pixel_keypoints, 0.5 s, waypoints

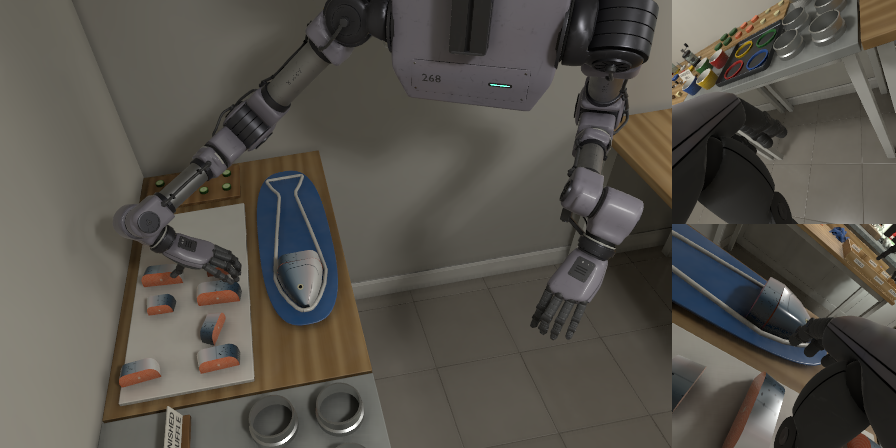R -306 118 1272, 8 73 68, 100 -9 -2, 96, tips 15 -30 113, 28 123 113, 5 124 114, -18 123 110, -43 118 91. L 436 167 1063, 8 73 68, 73 -51 46, 96, tips 15 12 123, 26 -105 124, 5 -106 125, -16 -106 122, -40 -102 103. Base. Camera 1027, -8 -73 -68

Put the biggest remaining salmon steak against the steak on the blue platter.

R364543528352596526399591526t500500500i500499499m500500500r500500500l500500500 L730563500 B500500500
